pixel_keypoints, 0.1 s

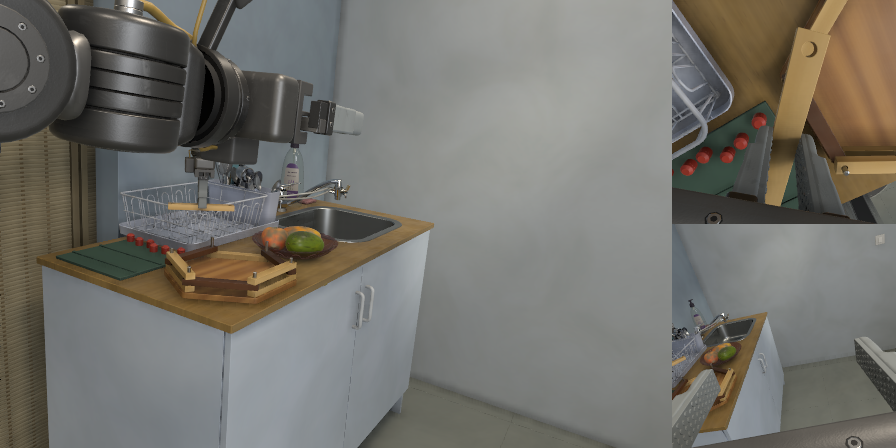R -39 -101 502, 41 -9 91, 90 19 -39, 110. L -343 -55 1370, -10 97 23, 29 24 -92, 20. Base. Camera 1311, 9 -97 -24

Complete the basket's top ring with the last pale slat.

R378314498400326498520348499 L391402502390473509390470496 B500500500
